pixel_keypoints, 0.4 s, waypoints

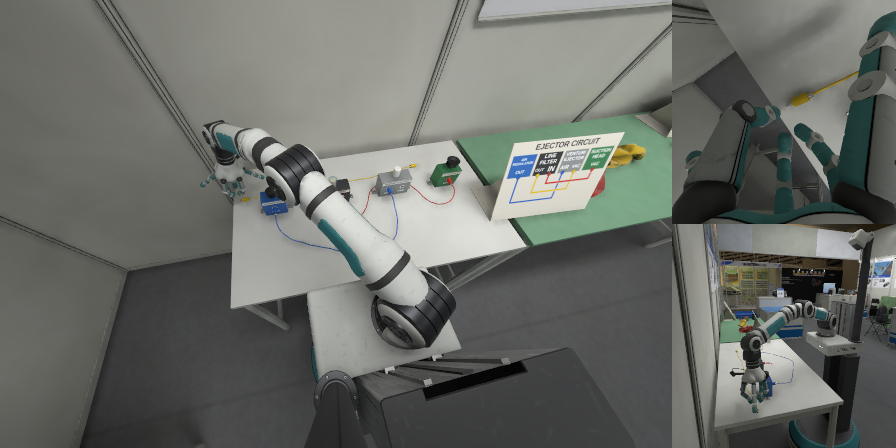R -403 -138 899, -16 56 81, 34 80 -49, 26, tips 0 -21 147, 112 -36 130, 13 17 147, -12 16 147, -112 -36 130. Base. Camera 776, 0 -51 -86

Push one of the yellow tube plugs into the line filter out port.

R394418516400443517402459511t500500499i501500499m501500500r500499500l500500500 B500500500
